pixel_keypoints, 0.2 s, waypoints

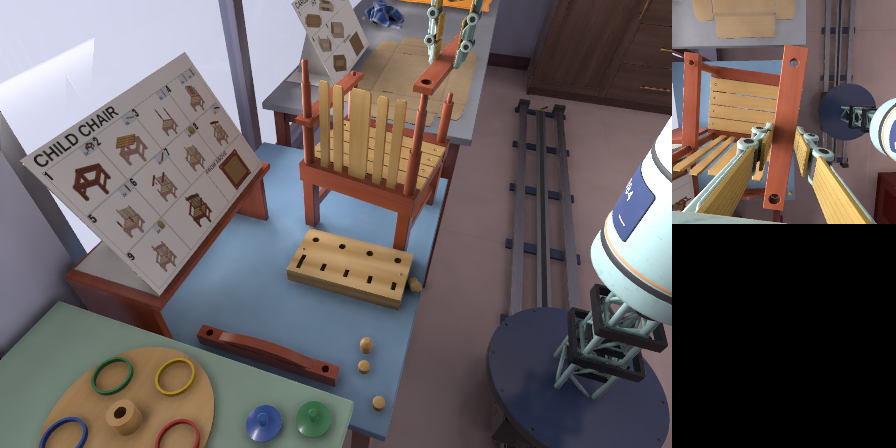R 223 -344 834, 0 72 69, 88 32 -34, 37. Base. Camera 819, 0 -72 -70

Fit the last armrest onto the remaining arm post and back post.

R620160518597253514619260519 B500500500
